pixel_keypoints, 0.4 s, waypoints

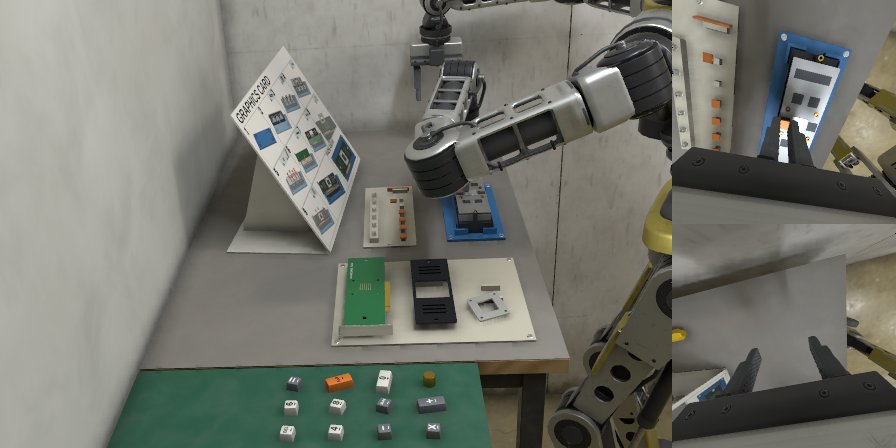R 224 -290 1833, 6 88 46, 100 -4 -7, 67. L 232 -74 1543, 7 88 46, 100 -4 -8, 12. Base. Camera 722, -7 -89 -46

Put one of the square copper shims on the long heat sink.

R598226500579306500618304500 L622354501627442502616443501 B500500500
